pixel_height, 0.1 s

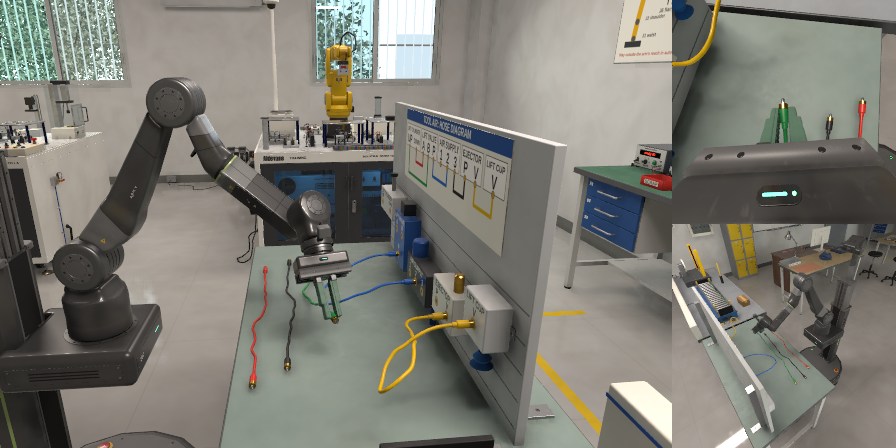R -9 462 855, 22 77 -59, -94 0 -35, 12. Base. Camera 570, 0 31 95, 100 0 0

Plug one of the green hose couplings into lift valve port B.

R333289134500473500488 B500500500
